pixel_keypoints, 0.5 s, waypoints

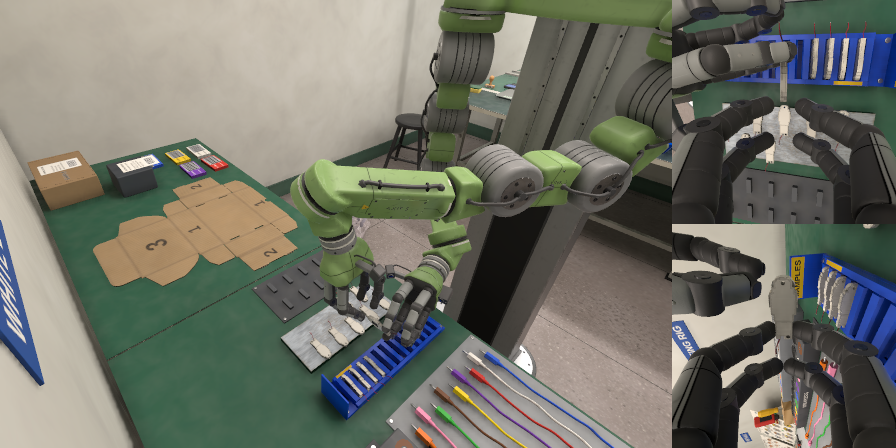R 110 199 650, -55 63 -55, 14 71 69, 10, tips 19 -13 146, 18 14 146, -18 7 144, -18 -9 144. L 45 151 679, 26 79 55, -73 53 -42, 17, tips 18 17 146, 18 -17 147, -18 -17 146, -18 17 146. Base. Camera 636, 2 -81 -59

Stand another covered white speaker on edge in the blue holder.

R588591498559658506560667494t500505499i500493497m500500500r500500500 L510560516520636517531620514t500496500i500505500m500504500r500496500 B500500500
